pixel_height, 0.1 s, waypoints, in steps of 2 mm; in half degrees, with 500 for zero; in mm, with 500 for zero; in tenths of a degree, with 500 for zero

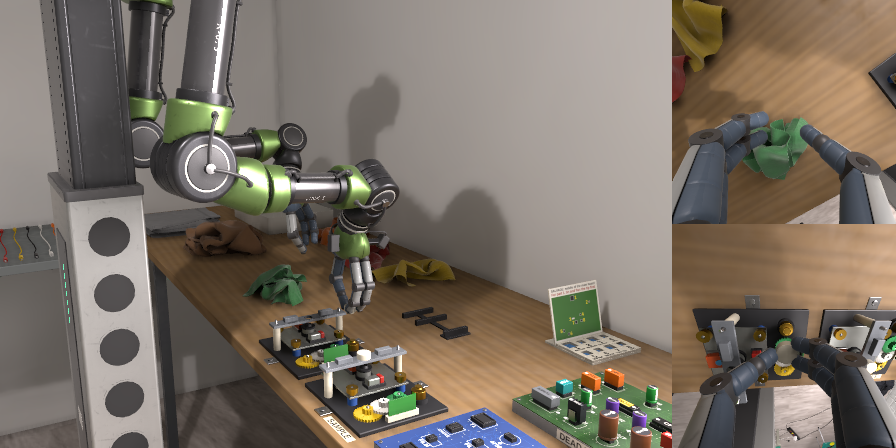R 18 425 1196, -2 99 -12, 56 -9 -82, 13, tips 0 -15 145, 12 16 146, -12 15 146. L -77 383 1498, 26 96 9, -28 16 -95, 34, tips 0 26 145, 12 -25 146, -12 -25 147. Base. Camera 1330, 0 22 98, 100 2 0

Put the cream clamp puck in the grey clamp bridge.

R329299452500501503488t500516493i500486495m500487495 L305242473500500500499t500500500i500500500m500500500
